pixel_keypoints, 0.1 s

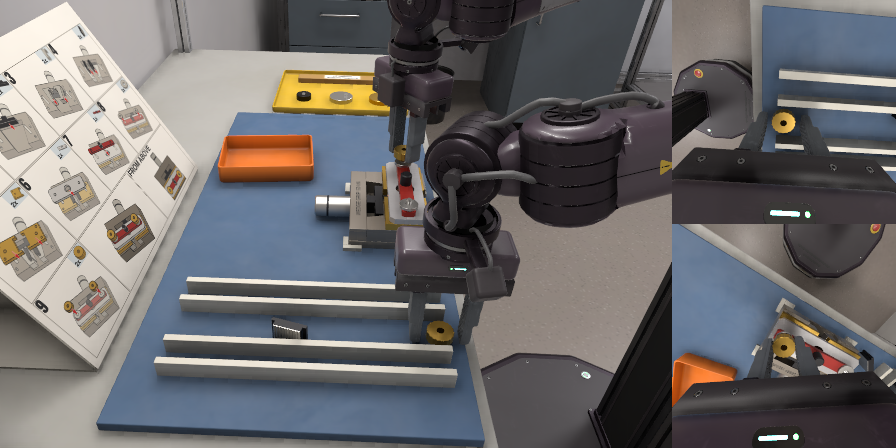R 99 -109 760, -2 81 59, 55 50 -67, 27. L 112 113 566, -2 81 59, -100 -5 3, 42. Base. Camera 450, 2 -81 -59

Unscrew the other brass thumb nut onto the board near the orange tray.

R576263500561383485573388516 L619524500 B500500500
